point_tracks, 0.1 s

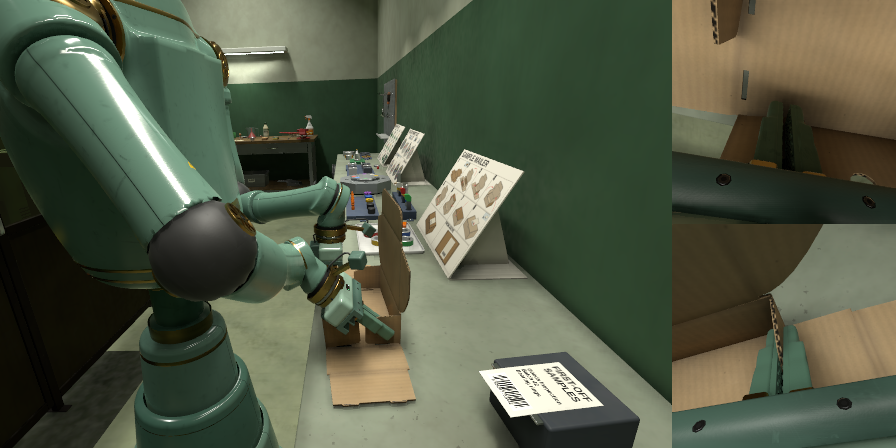R 89 191 652, 78 60 18, -3 31 -95, 2. L -8 146 809, 3 95 31, 1 31 -95, 5. Base. Camera 419, -3 -95 -31
0: (332.1, 291.7, 0.631)
1: (384.0, 325.8, 0.663)
2: (385.2, 333.1, 0.642)
10: (329.8, 238.2, 0.771)
11: (331.6, 291.4, 0.797)
12: (331.6, 286.0, 0.820)
base: (0.000, 0.000, 0.000)

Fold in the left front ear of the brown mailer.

0: (332.4, 294.4, 0.631)
1: (384.4, 328.7, 0.662)
2: (385.5, 335.5, 0.643)
10: (337.1, 212.0, 0.795)
11: (339.0, 266.4, 0.806)
12: (338.7, 262.6, 0.832)
